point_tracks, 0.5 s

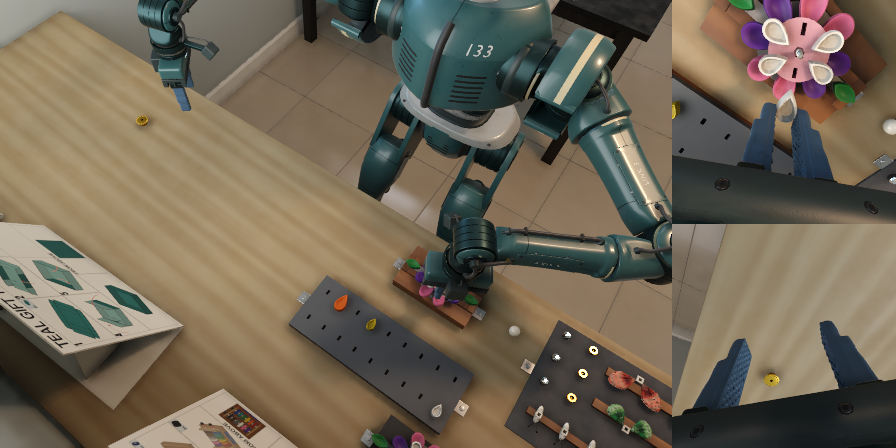R -335 -293 1090, -2 50 86, 7 86 -50, 62. L 209 131 924, -2 50 87, 99 14 -6, 16. Base. Camera 962, 1 -50 -87
0: (171.1, 49.5, 0.986)
1: (187.4, 79.8, 1.110)
2: (184.2, 106.3, 1.070)
10: (459.6, 265.3, 0.820)
11: (454.0, 293.4, 0.923)
12: (435.1, 290.7, 0.925)
base: (0.000, 0.000, 0.000)

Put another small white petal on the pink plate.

0: (171.1, 49.5, 0.986)
1: (187.4, 79.8, 1.110)
2: (184.2, 106.3, 1.069)
10: (460.4, 260.8, 0.833)
11: (454.4, 288.4, 0.936)
12: (437.8, 286.9, 0.938)
